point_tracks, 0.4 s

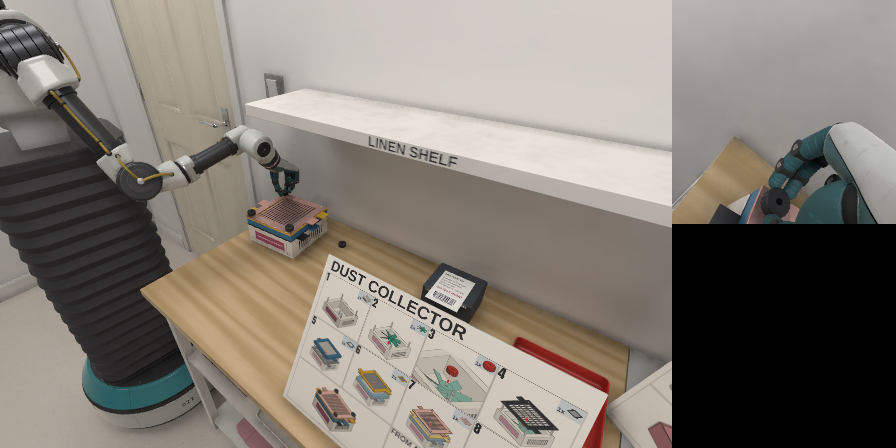R -176 -113 1137, 1 84 55, 56 -46 69, 19, tips 14 30 124, 24 65 125, 6 65 125, -10 40 66, -21 39 59. Base. Camera 647, -1 -83 -55
0: (279.6, 156.1, 1.071)
1: (279.3, 191.9, 1.123)
2: (287.1, 187.3, 1.150)
3: (0.014, 0.030, 0.124)
4: (0.024, 0.065, 0.125)
5: (0.006, 0.065, 0.125)
6: (-0.010, 0.040, 0.066)
7: (-0.021, 0.039, 0.059)
base: (0.000, 0.000, 0.000)

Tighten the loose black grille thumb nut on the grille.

0: (279.3, 155.8, 1.072)
1: (279.7, 189.5, 1.137)
2: (286.0, 189.1, 1.139)
3: (0.018, 0.053, 0.116)
4: (0.022, 0.051, 0.121)
5: (0.005, 0.052, 0.120)
6: (-0.010, 0.040, 0.062)
7: (-0.020, 0.040, 0.055)
